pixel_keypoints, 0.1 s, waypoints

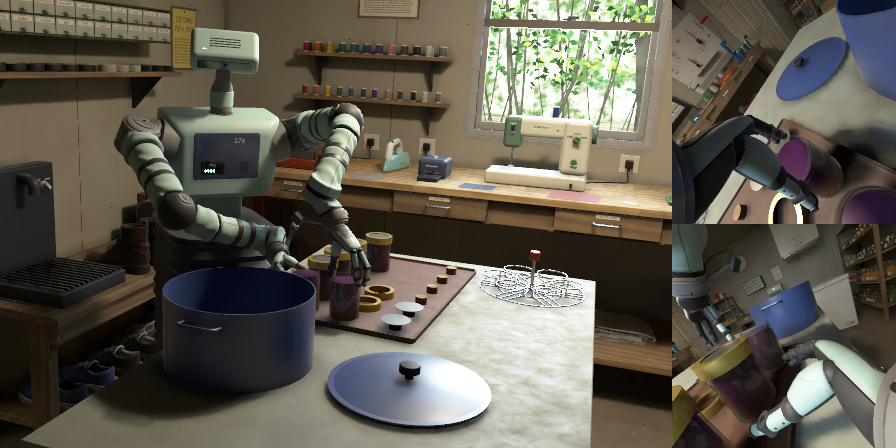R -85 135 1747, 77 48 -42, -55 17 -82, 81, tips 13 -9 103, 20 88 104, 5 88 105. L 22 117 1581, -5 97 22, -74 -19 64, 79, tips 13 7 104, 20 -82 107, 5 -86 105. Base. Camera 571, 5 -97 -23

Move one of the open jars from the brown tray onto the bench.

R429543499476574500452588499t500499500m500500500 L511502501494573499524588502t500496500i500499499m500505500 B500500500
